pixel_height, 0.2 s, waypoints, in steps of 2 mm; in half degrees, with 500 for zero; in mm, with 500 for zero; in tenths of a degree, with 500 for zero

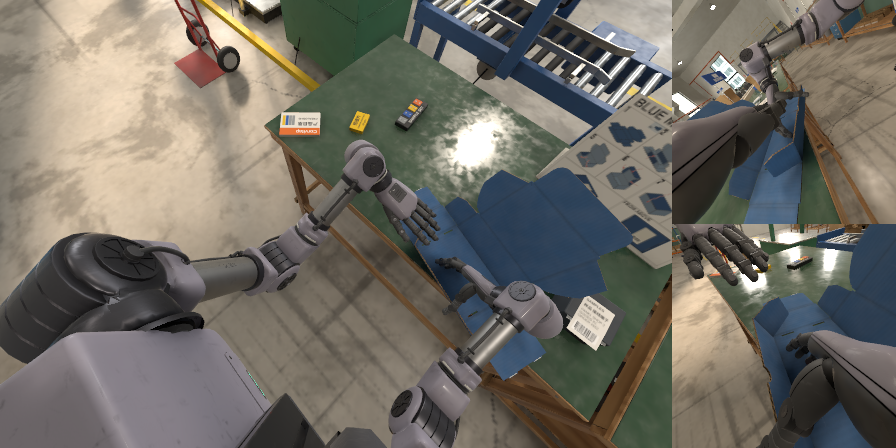R 295 733 100, -63 77 -12, 13 25 96, 96, tips 15 -23 117, 27 118 116, 5 119 118, -17 119 114, -42 114 95. L 172 668 261, 22 97 -12, -74 25 63, 30, tips 57 -103 75, 30 -143 97, 5 -153 103, -20 -143 99, -43 -118 90. Base. Camera 1597, 0 93 36, 100 0 0

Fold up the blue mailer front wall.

R441287437496500503500t500497499i499495504m500493504r501494504l501494504 L396223464500500500499t499499500i500500500m500499499r500499499l499496495 B500500500
